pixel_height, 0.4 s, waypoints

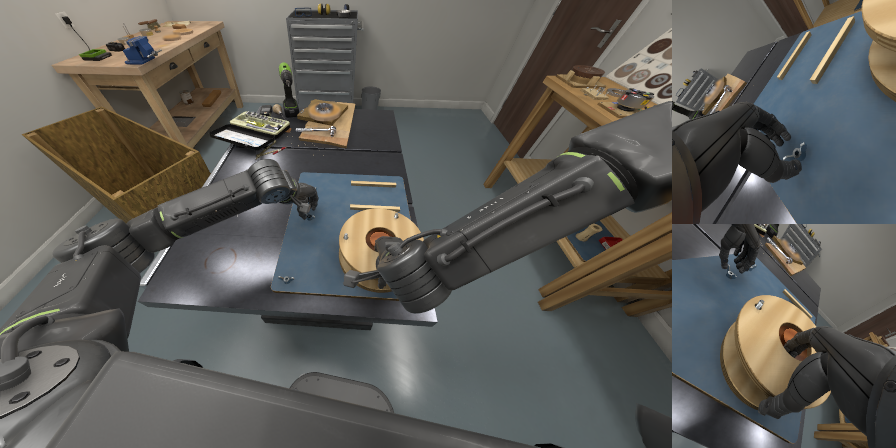R 96 431 232, 1 100 4, 10 -4 99, 64, tips 13 0 104, 20 78 105, 6 76 104, -9 36 47, -18 35 42. L -79 474 432, 0 100 0, -47 0 -88, 29, tips 13 -19 104, 18 -60 105, 4 -60 105, -10 -60 102, -23 -62 92. Base. Camera 516, 0 78 63, 100 0 0

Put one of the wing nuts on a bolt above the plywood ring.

R379269080497500500513t500496500i501508500m499509502r500499504l500498505 L308215022500500500489t500490498i500506499m500502499r500501500l500500500
